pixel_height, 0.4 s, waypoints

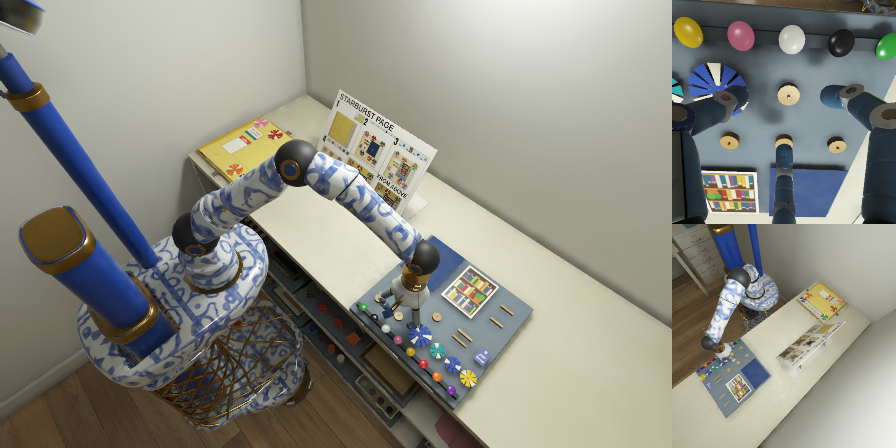R 178 914 428, -1 100 0, -29 0 96, 70, tips 0 -43 147, 38 22 146, -37 22 146. Base. Camera 983, 0 79 62, 100 0 0

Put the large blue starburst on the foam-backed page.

R422328069500508499501t500501499i500500500m500500500 B500500500
